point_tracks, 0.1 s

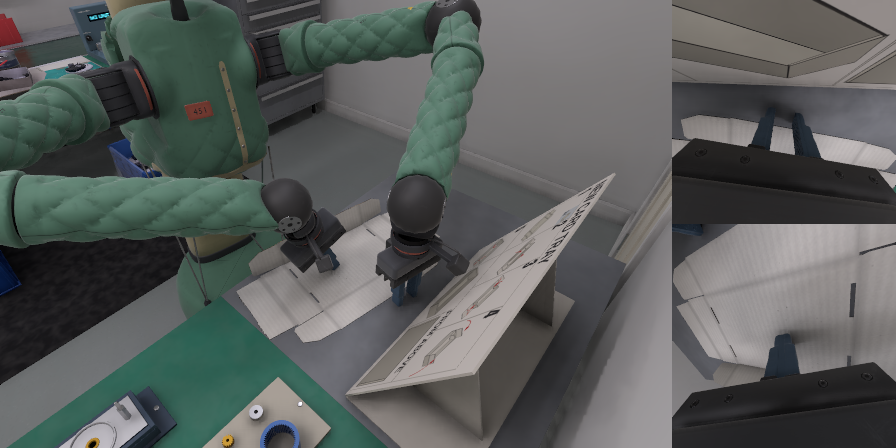R -8 78 781, 35 51 78, -71 69 -13, 0. L 128 130 718, 3 77 64, -81 39 -43, 25. Base. Camera 585, -2 -76 -66
0: (306.8, 232.1, 0.687)
1: (334.8, 258.2, 0.782)
2: (327.7, 265.1, 0.779)
10: (409.9, 245.9, 0.641)
11: (394.8, 298.9, 0.708)
12: (412.8, 287.4, 0.727)
base: (0.000, 0.000, 0.000)

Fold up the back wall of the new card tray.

0: (307.6, 235.0, 0.692)
1: (335.3, 260.6, 0.787)
2: (328.2, 267.6, 0.784)
10: (410.0, 247.7, 0.644)
11: (394.9, 300.3, 0.711)
12: (412.9, 288.8, 0.731)
